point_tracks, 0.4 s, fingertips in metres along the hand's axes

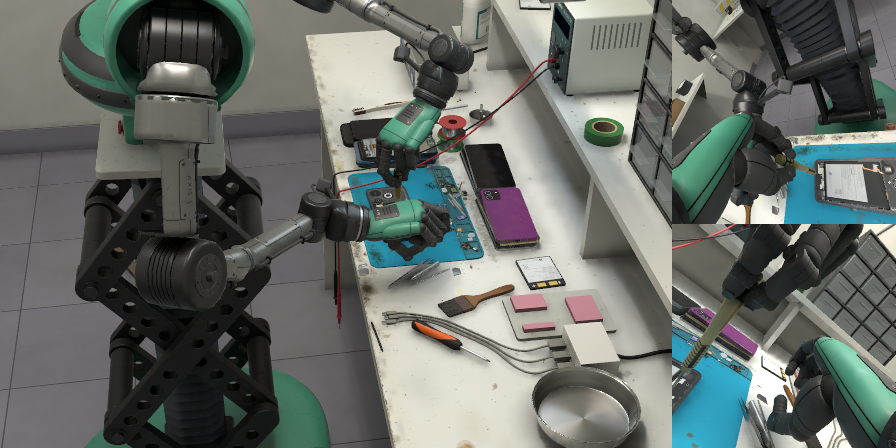R 162 36 1797, 62 59 52, 77 -57 -27, 16, tips 17 25 106, 17 68 107, 6 44 74, -10 41 66, -21 39 60. L 106 -81 1833, 5 83 55, 78 -38 50, 5, tips 14 -38 124, 24 -57 125, 6 -58 125, -10 -43 56, -22 -42 51. Base. Camera 1888, -1 -81 -58
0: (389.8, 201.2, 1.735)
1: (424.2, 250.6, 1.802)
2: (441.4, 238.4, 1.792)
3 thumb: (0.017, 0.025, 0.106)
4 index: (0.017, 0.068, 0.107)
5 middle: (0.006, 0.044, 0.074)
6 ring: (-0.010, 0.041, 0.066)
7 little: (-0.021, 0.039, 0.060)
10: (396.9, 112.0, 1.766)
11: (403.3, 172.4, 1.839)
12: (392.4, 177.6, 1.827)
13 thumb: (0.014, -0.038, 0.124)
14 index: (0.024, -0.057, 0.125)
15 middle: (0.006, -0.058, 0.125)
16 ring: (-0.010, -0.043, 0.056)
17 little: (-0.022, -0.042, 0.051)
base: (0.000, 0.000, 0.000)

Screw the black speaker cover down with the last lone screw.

0: (389.8, 201.1, 1.735)
1: (424.3, 250.6, 1.802)
2: (441.4, 238.3, 1.792)
3 thumb: (0.017, 0.025, 0.107)
4 index: (0.017, 0.068, 0.108)
10: (397.2, 113.0, 1.768)
11: (402.6, 174.1, 1.839)
12: (393.3, 178.0, 1.830)
13 thumb: (0.016, -0.047, 0.121)
14 index: (0.023, -0.051, 0.123)
15 middle: (0.006, -0.054, 0.123)
17 little: (-0.022, -0.042, 0.052)
